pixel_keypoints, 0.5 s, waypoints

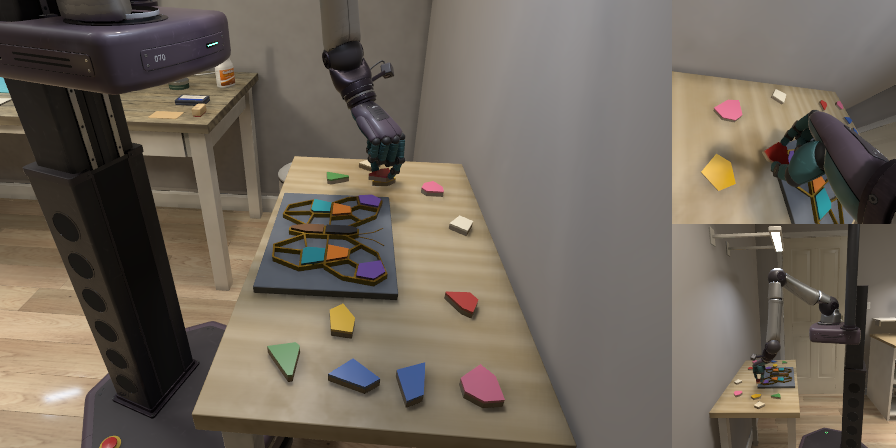R 97 -111 872, -1 84 54, 66 41 -63, 16, tips 15 25 124, 15 68 125, 7 44 65, -10 41 57, -21 41 52. Base. Camera 444, 2 -84 -54

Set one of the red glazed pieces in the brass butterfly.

R516359448510444447517450456t500508499i501493498m500500498r500502498l500500499
